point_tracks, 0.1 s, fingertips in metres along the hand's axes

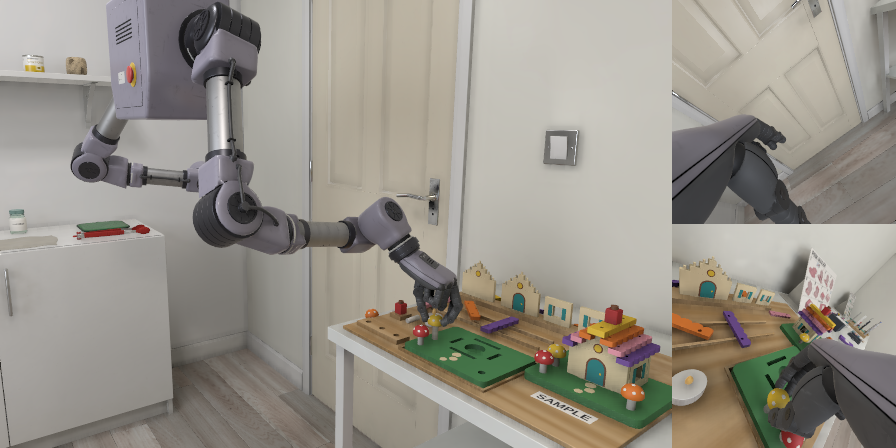R 201 184 1022, 4 98 20, 91 5 -41, 24, tips 14 25 125, 22 64 126, 5 64 125, -12 43 56, -28 40 51. L -332 29 1696, -2 98 19, -81 10 -58, 96, tips 15 12 123, 26 -105 124, 5 -106 125, -16 -106 122, -40 -102 103. Base. Camera 1237, 1 -98 -18
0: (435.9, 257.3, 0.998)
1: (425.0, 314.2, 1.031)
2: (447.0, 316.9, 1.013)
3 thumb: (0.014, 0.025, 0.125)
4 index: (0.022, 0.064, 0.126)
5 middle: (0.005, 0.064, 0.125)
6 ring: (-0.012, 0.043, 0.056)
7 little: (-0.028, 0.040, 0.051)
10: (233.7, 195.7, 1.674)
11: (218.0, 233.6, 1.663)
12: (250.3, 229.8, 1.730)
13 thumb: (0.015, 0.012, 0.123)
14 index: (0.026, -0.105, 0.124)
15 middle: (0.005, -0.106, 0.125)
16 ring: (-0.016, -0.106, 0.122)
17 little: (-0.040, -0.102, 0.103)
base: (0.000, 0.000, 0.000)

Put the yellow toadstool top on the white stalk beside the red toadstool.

0: (435.4, 258.5, 0.999)
1: (428.6, 315.9, 1.028)
2: (443.1, 317.6, 1.016)
3 thumb: (0.016, 0.039, 0.122)
4 index: (0.021, 0.058, 0.124)
5 middle: (0.005, 0.058, 0.123)
6 ring: (-0.012, 0.043, 0.055)
10: (233.7, 195.7, 1.673)
11: (218.0, 233.7, 1.662)
12: (250.3, 229.8, 1.730)
